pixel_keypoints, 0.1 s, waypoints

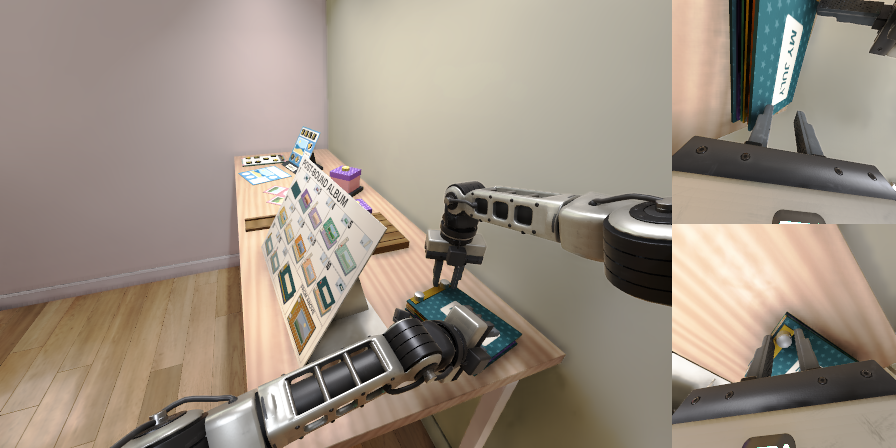R 251 132 643, 0 87 50, 98 10 -18, 29. L 262 204 494, 78 19 59, 40 -88 -25, 30. Base. Camera 1279, 0 -87 -49

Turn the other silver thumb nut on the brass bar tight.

R618517501599582499615585503 L608677506653653505636689507 B500500500
